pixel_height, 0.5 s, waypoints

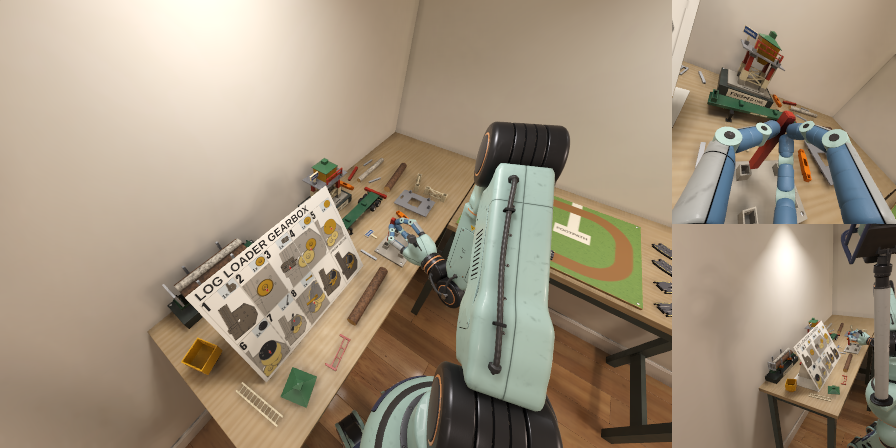R 187 590 523, -44 8 89, 89 -4 45, 7, tips 0 -14 145, 8 7 145, -7 7 145. Base. Camera 719, 0 74 67, 100 0 0

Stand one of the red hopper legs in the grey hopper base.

R394227114500500500493t500503499i499497499m501496498 B500500500
